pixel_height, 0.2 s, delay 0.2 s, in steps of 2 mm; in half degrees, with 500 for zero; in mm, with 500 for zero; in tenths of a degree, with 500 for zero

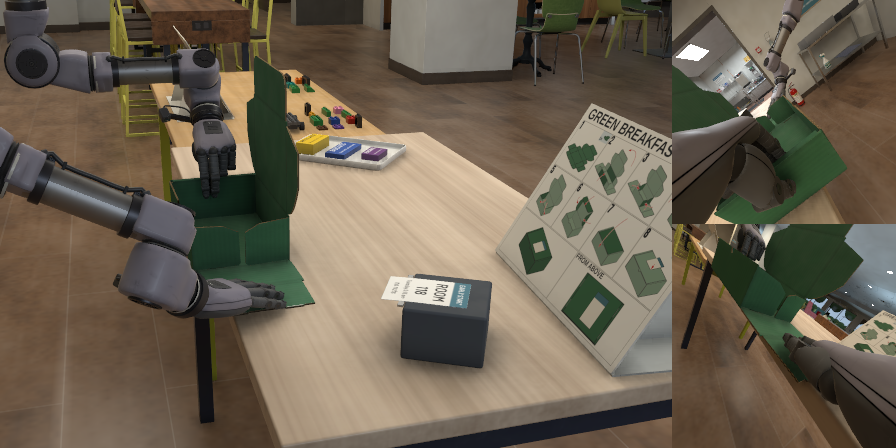R -163 583 1054, 8 97 24, 56 -24 79, 32, tips 55 104 74, 30 144 96, 5 157 98, -20 148 94, -45 124 84. L -240 485 1461, 6 98 -19, -28 20 94, 5, tips 14 -34 124, 21 -55 125, 5 -54 125, -12 -43 55, -28 -40 51. Base. Camera 1345, 0 35 94, 100 -1 0

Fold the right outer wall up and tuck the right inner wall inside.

R204344378497504502484i499497503m500489512r501491511l500500500 L207190430499499500495t505488496i500504498m500508496r500501500l500500500 B500500500
